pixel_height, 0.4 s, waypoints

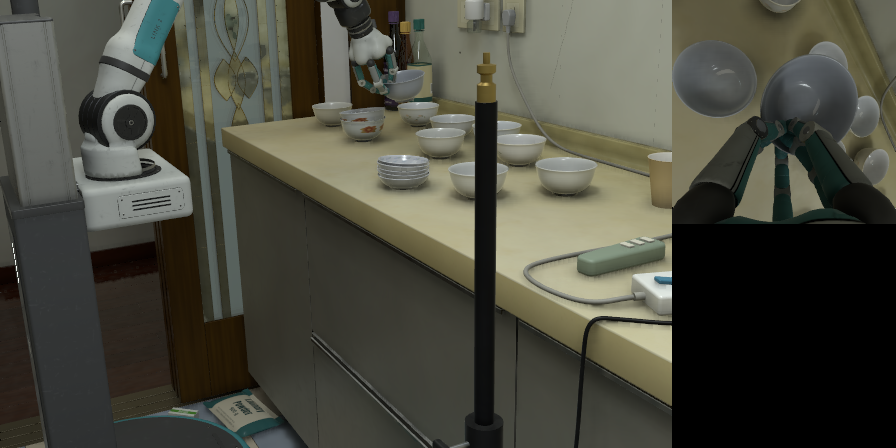R 110 283 2017, 38 88 29, 42 12 -90, 4, tips 0 -5 145, 7 2 147, -3 4 144, -14 14 144, -16 -6 143. Base. Camera 695, -1 30 96, 100 5 0

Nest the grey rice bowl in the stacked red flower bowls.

R360086404487489516511t500520485i466507469m488475475r519481482l525508482
